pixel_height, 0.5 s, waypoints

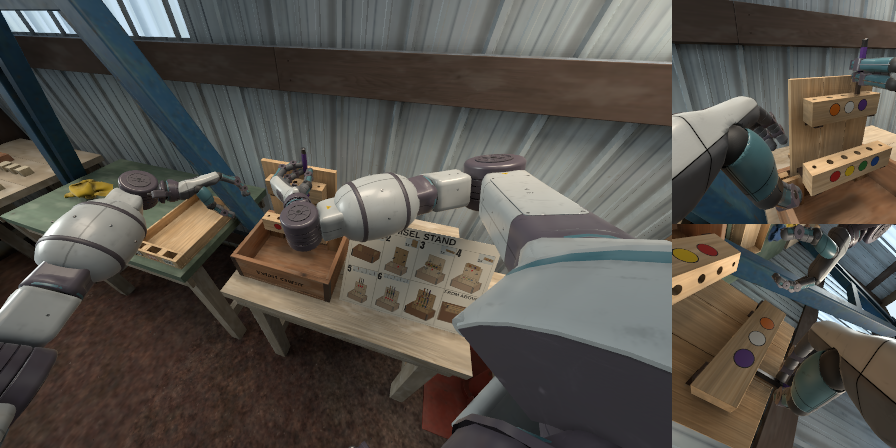R -96 353 592, 38 -2 93, -93 -1 38, 8, tips 22 44 153, 29 72 155, 6 73 154. L -337 476 601, 63 77 5, -37 36 -86, 69, tips 21 -13 153, 30 -102 154, 6 -103 154. Base. Head -32 44. Camera 735, 0 69 72, 100 0 0

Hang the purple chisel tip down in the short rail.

R303172381501500499492t500504499i500498499m500499500 L236201259500500500501t500500500i500500500m500499500 B500500500
